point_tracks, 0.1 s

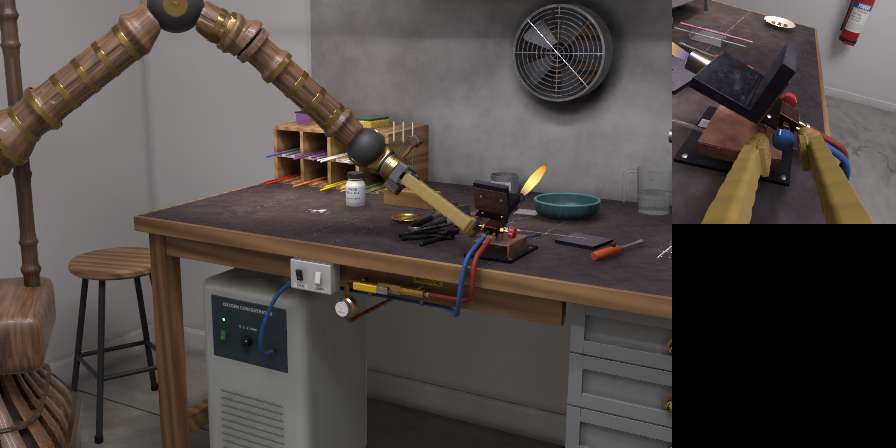R 301 3 2134, 72 58 -38, -38 -13 -92, 33. Camera 1363, -1 -97 -23
0: (427.7, 194.0, 2.180)
1: (470.5, 225.6, 2.158)
2: (464.5, 222.6, 2.110)

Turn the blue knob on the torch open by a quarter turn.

0: (426.5, 194.9, 2.174)
1: (471.1, 224.4, 2.158)
2: (464.6, 224.4, 2.109)
